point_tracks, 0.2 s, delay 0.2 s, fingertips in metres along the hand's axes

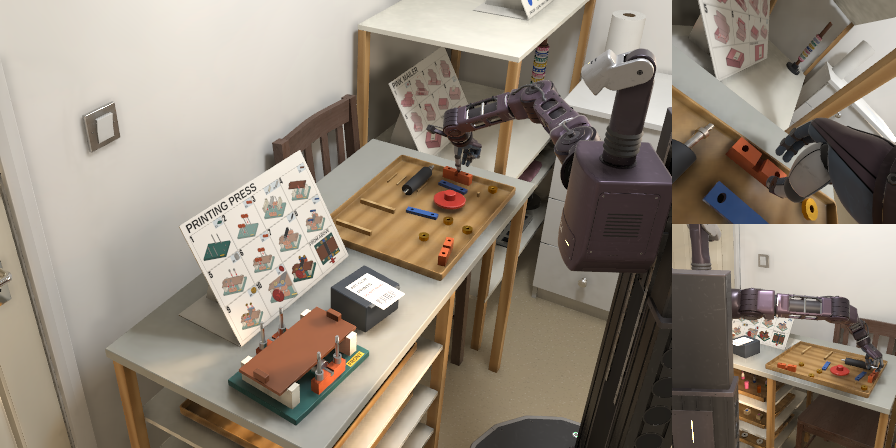R 373 -175 2250, -1 84 54, 61 -43 67, 26, tips 12 20 104, 20 59 105, 6 59 105, -8 34 55, -18 32 50. Base. Camera 1153, 0 -84 -55
0: (465.6, 126.8, 2.185)
1: (457.5, 166.7, 2.235)
2: (465.3, 160.9, 2.266)
3 thumb: (0.012, 0.020, 0.104)
4 index: (0.020, 0.059, 0.105)
5 middle: (0.006, 0.059, 0.105)
6 ring: (-0.008, 0.034, 0.055)
7 little: (-0.018, 0.032, 0.050)
base: (0.000, 0.000, 0.000)

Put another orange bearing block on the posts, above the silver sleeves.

0: (465.0, 133.8, 2.197)
1: (457.1, 173.3, 2.248)
2: (464.7, 167.5, 2.278)
3 thumb: (0.012, 0.022, 0.104)
4 index: (0.020, 0.057, 0.105)
5 middle: (0.006, 0.056, 0.105)
7 little: (-0.017, 0.033, 0.049)
